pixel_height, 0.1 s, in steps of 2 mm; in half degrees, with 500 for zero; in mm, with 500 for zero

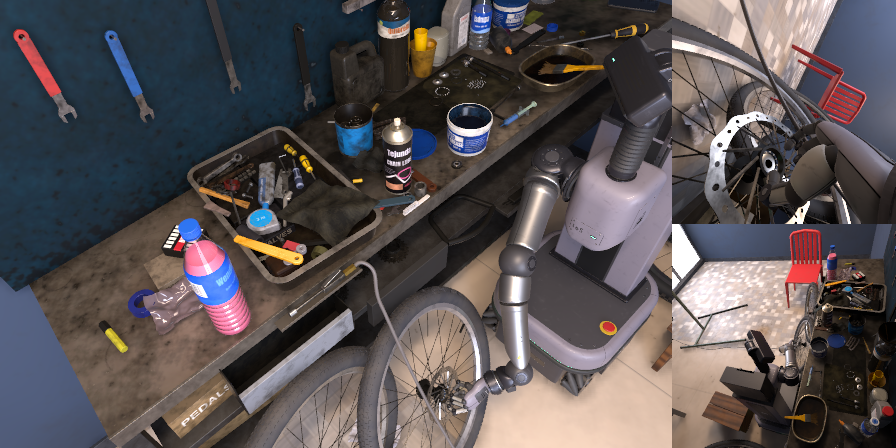R 176 1391 579, -76 49 42, -49 0 -87, 21, tips 14 16 91, 14 62 92, 5 37 55, -9 35 49. Camera 1683, -7 74 66, 100 10 0

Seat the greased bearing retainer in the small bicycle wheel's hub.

R458394160500500500499t499501500i500500500m500500505r500498505
